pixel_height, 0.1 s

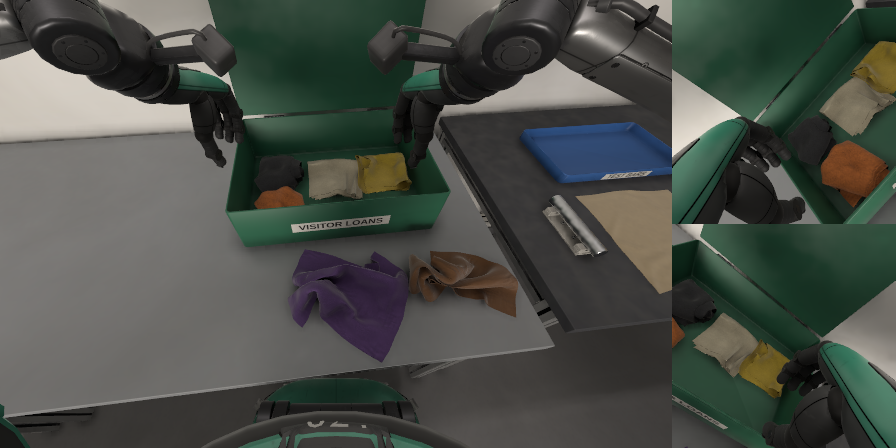R 113 252 336, -1 100 0, -14 -1 99, 44, tips 15 17 125, 21 76 126, 4 77 126, -13 77 122, -27 79 110. L -172 253 339, -1 100 0, -15 0 -99, 43, tips 15 -18 125, 21 -76 126, 4 -76 126, -13 -77 122, -28 -79 109. Base. Head 0 46. Camera 473, 0 81 59, 100 0 0

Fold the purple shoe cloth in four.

R407155220499500500501t500500500i500500500m500500500r500500500l500499500 L227145220500500500499t500500500m500501500r500500500l500501500 E500499
